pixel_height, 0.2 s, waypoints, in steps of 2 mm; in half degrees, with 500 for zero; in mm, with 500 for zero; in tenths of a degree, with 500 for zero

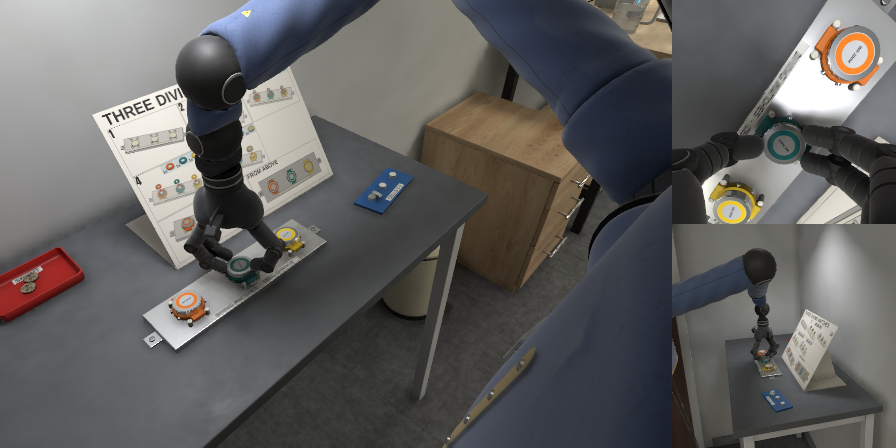R -169 594 581, 0 100 0, -98 0 19, 37, tips 0 -31 159, 15 27 161, -15 28 160. Base. Camera 1511, 0 65 76, 100 0 0

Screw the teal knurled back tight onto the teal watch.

R239264458500502501485t500510496i500493497m500493498 B500500500
